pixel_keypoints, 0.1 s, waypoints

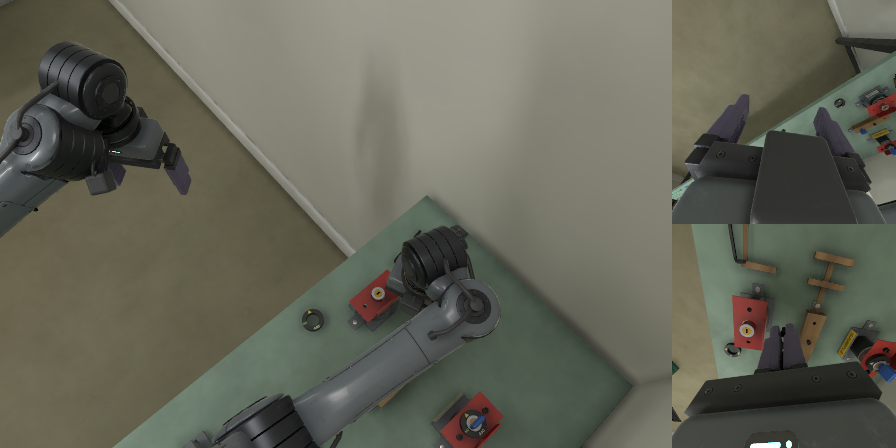R 130 135 815, 0 43 90, 88 42 -21, 8. L -280 -69 721, 0 44 90, 99 14 -7, 94. Base. Camera 910, 0 -44 -90

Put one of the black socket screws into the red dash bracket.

R575558510560593507572599510 L282358500351438500279424500 B500500500
